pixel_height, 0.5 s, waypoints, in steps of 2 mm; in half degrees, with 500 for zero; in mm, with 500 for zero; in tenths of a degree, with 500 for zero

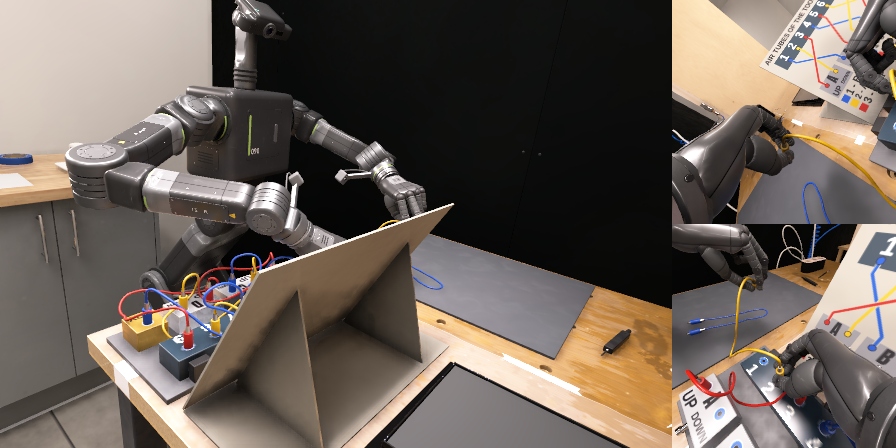R 28 358 772, 12 83 54, 98 -1 -19, 6, tips 16 34 125, 24 55 126, 6 55 126, -10 41 60, -21 40 54. L 188 288 853, 36 87 -34, -24 44 87, 6, tips 15 -35 124, 24 -54 125, 5 -58 125, -10 -43 56, -22 -42 51. Base. Camera 1292, 3 32 95, 100 -8 0

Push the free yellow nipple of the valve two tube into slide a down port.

R332273461490500499494t502527489i497486494m499487493r499502496l500502497 L408231502500500500494t499493498i499502500m500505498r500501499l500500500 B500500500
